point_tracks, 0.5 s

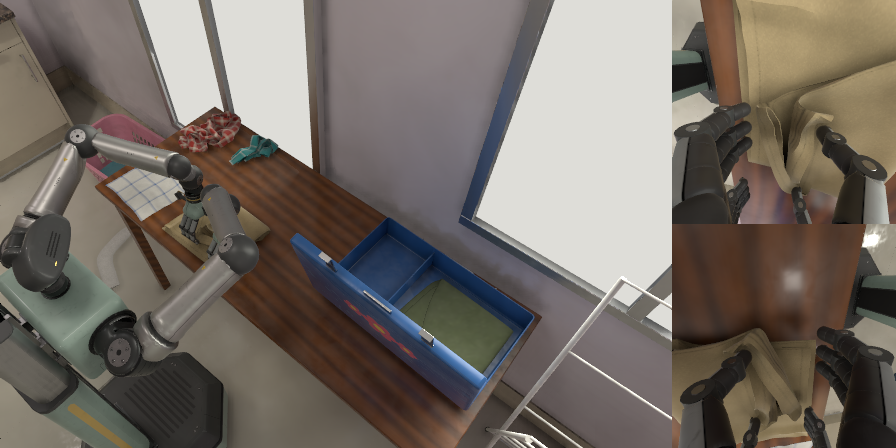R -358 100 1674, -14 65 74, -61 53 -58, 75, tips 0 -47 145, 23 45 146, 0 45 147, -23 45 147. L -460 20 1732, -2 71 70, 61 -54 57, 75, tips 0 47 145, 23 -45 146, 0 -46 147, -23 -46 147. Base. Camera 1452, 0 -60 -80
0: (227.1, 229.9, 1.584)
1: (238.1, 245.1, 1.701)
2: (217.1, 261.2, 1.646)
3: (0.000, -0.047, 0.145)
4: (0.023, 0.045, 0.146)
5: (0.000, 0.045, 0.147)
6: (-0.023, 0.045, 0.147)
10: (195.8, 203.0, 1.648)
11: (212.1, 221.4, 1.759)
12: (191.0, 236.5, 1.705)
13: (0.000, 0.047, 0.145)
14: (0.023, -0.045, 0.146)
15: (0.000, -0.046, 0.147)
16: (-0.023, -0.046, 0.147)
base: (0.000, 0.000, 0.000)

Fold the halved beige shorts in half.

0: (229.0, 224.8, 1.577)
1: (238.1, 241.7, 1.693)
2: (217.0, 256.8, 1.633)
4: (0.023, 0.045, 0.147)
5: (0.000, 0.045, 0.146)
6: (-0.023, 0.045, 0.146)
10: (197.2, 198.0, 1.641)
11: (212.3, 218.4, 1.750)
12: (190.7, 232.5, 1.691)
13: (0.000, 0.048, 0.145)
14: (0.023, -0.046, 0.146)
15: (0.000, -0.046, 0.146)
16: (-0.023, -0.046, 0.146)
